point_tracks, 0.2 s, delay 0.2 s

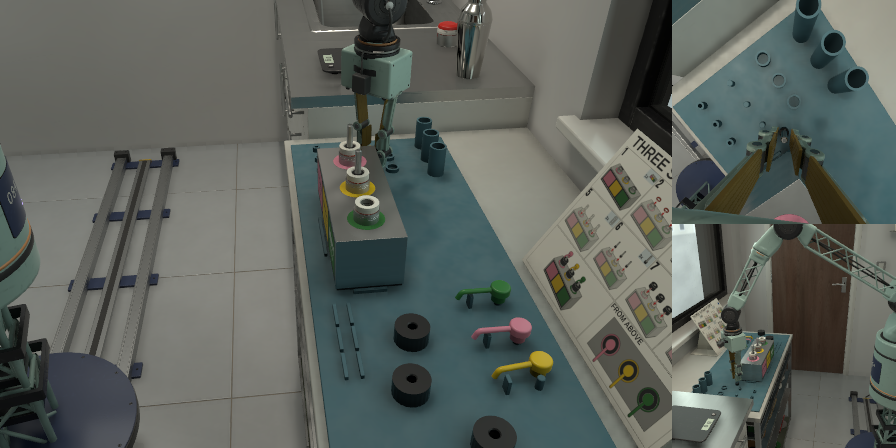R 79 -145 1319, 0 81 58, 80 35 -49, 25. Base. Camera 716, 0 -81 -58
0: (373.5, 105.6, 1.249)
1: (362.9, 153.4, 1.330)
2: (379.8, 159.6, 1.308)
base: (0.000, 0.000, 0.000)

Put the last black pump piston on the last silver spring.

0: (373.4, 105.6, 1.249)
1: (367.5, 155.1, 1.324)
2: (375.1, 157.9, 1.314)
